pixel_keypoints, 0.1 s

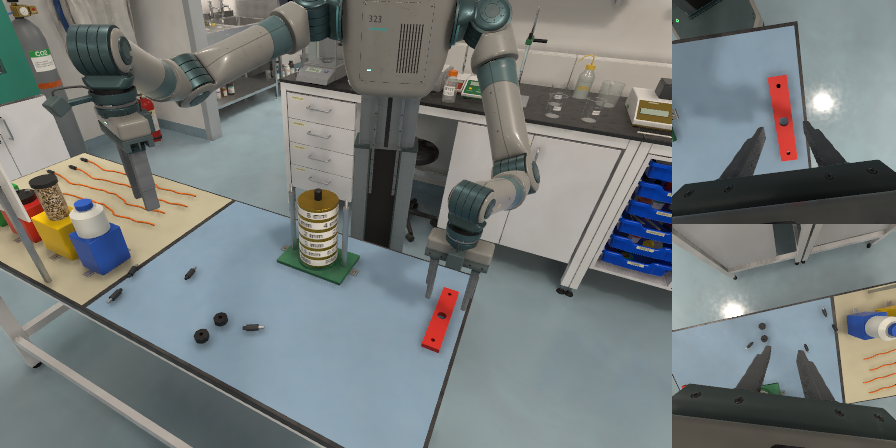R -362 -51 730, -2 82 57, -67 -43 60, 48. L 254 169 883, -2 82 57, 90 27 -36, 70. Base. Camera 712, 2 -82 -57

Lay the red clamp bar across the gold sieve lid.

R292369500 L618553508627622507590603507 B500500500
